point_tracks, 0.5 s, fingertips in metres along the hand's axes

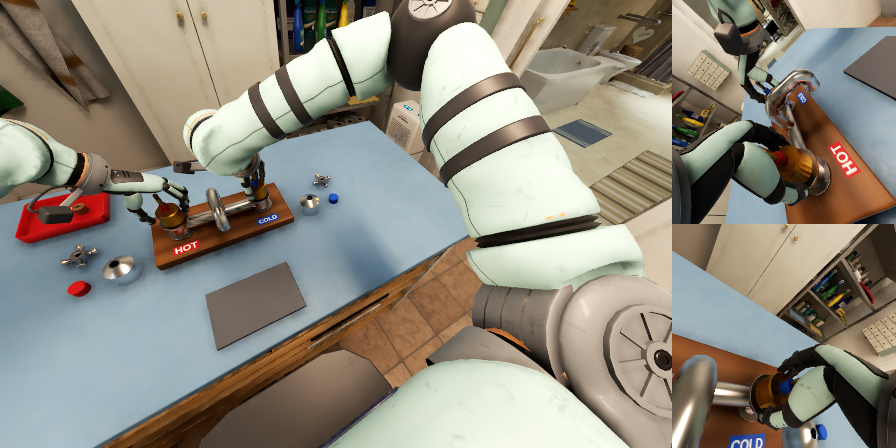R -186 -86 518, -7 60 79, 4 -79 61, 47, tips 13 9 105, 21 69 105, 6 69 106. L -345 -23 456, -9 61 79, -73 49 -47, 48, tips 13 -10 105, 21 -70 105, 5 -71 105. Base. Camera 466, 8 -60 -79
0: (240.9, 138.8, 0.423)
1: (250.4, 196.0, 0.498)
2: (258.1, 176.0, 0.539)
3 thumb: (0.013, 0.009, 0.105)
4 index: (0.021, 0.069, 0.105)
5 middle: (0.006, 0.069, 0.106)
10: (128.3, 163.7, 0.362)
11: (147.1, 219.9, 0.441)
12: (183.2, 204.3, 0.472)
13 thumb: (0.013, -0.010, 0.105)
14 index: (0.021, -0.070, 0.105)
15 middle: (0.005, -0.071, 0.105)
base: (0.000, 0.000, 0.000)

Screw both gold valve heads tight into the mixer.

0: (241.8, 138.8, 0.424)
1: (266.2, 191.9, 0.510)
2: (244.2, 179.6, 0.528)
3 thumb: (0.013, 0.008, 0.105)
4 index: (0.020, 0.069, 0.105)
5 middle: (0.006, 0.070, 0.106)
10: (129.2, 163.7, 0.362)
11: (163.4, 225.0, 0.437)
12: (170.6, 199.7, 0.477)
13 thumb: (0.013, -0.009, 0.105)
14 index: (0.020, -0.070, 0.105)
15 middle: (0.005, -0.070, 0.105)
